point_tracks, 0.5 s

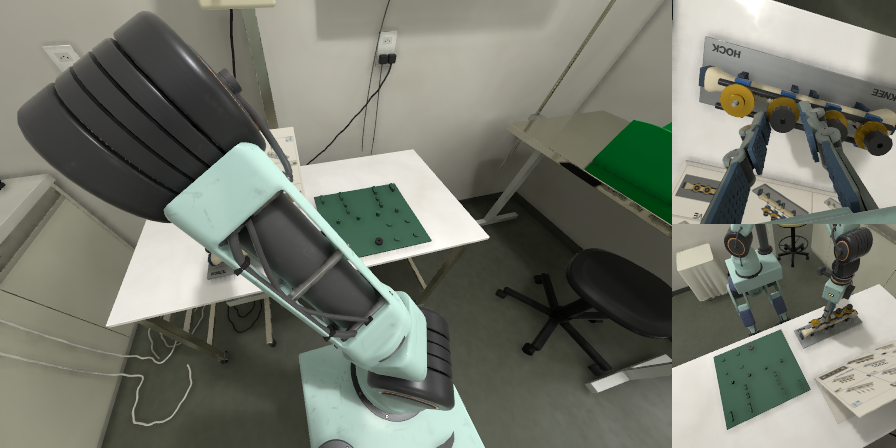R -227 13 672, 1 64 77, -71 54 -45, 36. Base. Camera 1421, 0 -64 -76
0: (246.9, 198.0, 0.580)
1: (267.3, 222.2, 0.684)
2: (251.3, 232.4, 0.659)
base: (0.000, 0.000, 0.000)

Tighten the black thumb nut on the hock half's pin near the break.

0: (247.1, 197.8, 0.581)
1: (259.5, 220.4, 0.690)
2: (260.1, 234.2, 0.655)
